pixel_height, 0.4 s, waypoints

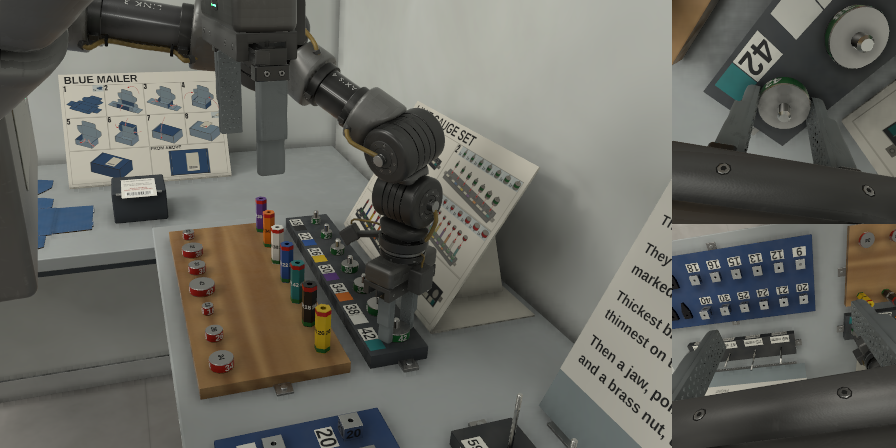R -69 154 512, 0 100 0, -40 0 92, 110. L 106 521 786, 0 100 0, 67 0 74, 41. Base. Camera 540, 1 41 91, 100 -3 0

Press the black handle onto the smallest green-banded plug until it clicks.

R248136386 L395326018500500500513 B500500500
